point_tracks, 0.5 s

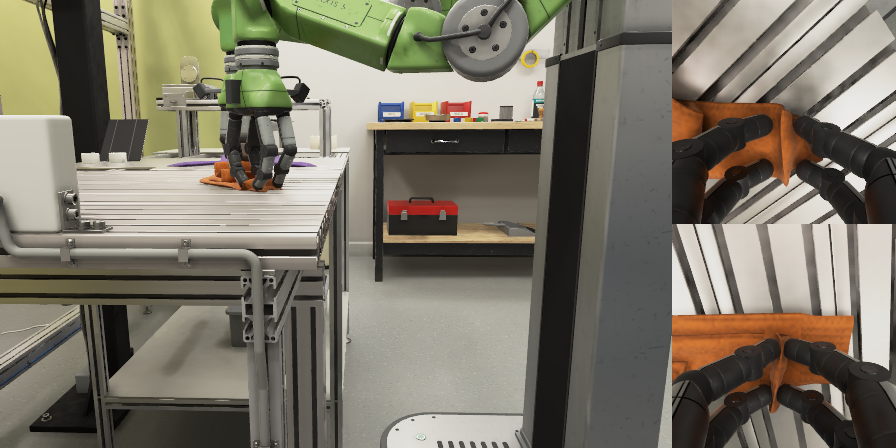R -161 -111 914, 0 98 19, 19 -19 96, 0, tips 19 -9 146, 18 7 146, -18 1 145, -18 -16 145. L -107 -65 735, 1 98 19, 70 13 -70, 14, tips 18 14 146, 18 -16 146, -18 -15 146, -18 17 146. Base. Camera 891, -1 -98 -19
0: (242.0, 90.7, 0.891)
1: (242.3, 160.8, 0.904)
2: (246.4, 160.0, 0.924)
3: (0.019, -0.009, 0.146)
4: (0.018, 0.007, 0.146)
5: (-0.018, 0.001, 0.145)
6: (-0.018, -0.016, 0.145)
10: (257.3, 91.0, 0.712)
11: (267.3, 178.5, 0.723)
12: (253.3, 176.9, 0.747)
13: (0.018, 0.014, 0.146)
14: (0.018, -0.016, 0.146)
15: (-0.018, -0.015, 0.146)
16: (-0.018, 0.017, 0.146)
base: (0.000, 0.000, 0.000)

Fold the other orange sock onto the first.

0: (242.1, 90.6, 0.891)
1: (242.4, 160.7, 0.904)
2: (246.5, 160.0, 0.923)
3: (0.018, 0.002, 0.141)
4: (0.018, -0.008, 0.139)
5: (-0.018, -0.010, 0.139)
6: (-0.018, -0.005, 0.141)
10: (255.3, 91.6, 0.716)
11: (262.3, 178.3, 0.732)
12: (254.1, 177.3, 0.746)
13: (0.018, 0.004, 0.147)
14: (0.018, -0.009, 0.147)
15: (-0.018, -0.009, 0.147)
16: (-0.018, 0.009, 0.147)
